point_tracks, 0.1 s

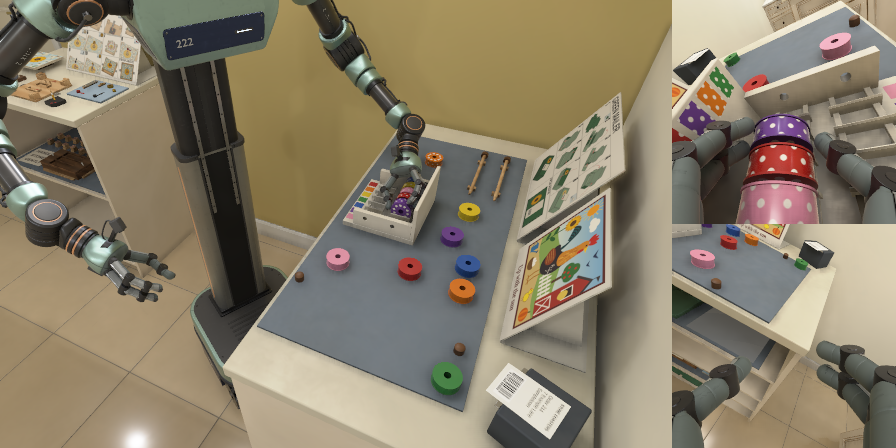R -348 115 870, 85 50 15, -3 33 -94, 56, tips 0 -37 145, 12 36 146, -12 37 147. L 172 -57 1165, -18 90 -39, -81 9 57, 54, tips 0 35 146, 12 -33 146, -12 -38 147. Base. Camera 782, 0 -76 -66
0: (102.3, 251.5, 0.852)
1: (166.3, 272.8, 0.906)
2: (150.8, 290.2, 0.834)
3: (0.000, -0.037, 0.145)
4: (0.012, 0.036, 0.146)
5: (-0.012, 0.037, 0.147)
10: (405.1, 163.1, 1.212)
11: (387.7, 203.1, 1.186)
12: (412.7, 199.8, 1.143)
13: (0.000, 0.035, 0.146)
14: (0.012, -0.033, 0.146)
15: (-0.012, -0.038, 0.147)
base: (0.000, 0.000, 0.000)

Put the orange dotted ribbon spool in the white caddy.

4: (0.012, 0.035, 0.147)
5: (-0.012, 0.036, 0.147)
10: (405.1, 162.6, 1.211)
11: (387.3, 202.8, 1.186)
12: (413.0, 199.3, 1.142)
13: (0.000, 0.037, 0.146)
14: (0.012, -0.036, 0.146)
15: (-0.012, -0.036, 0.147)
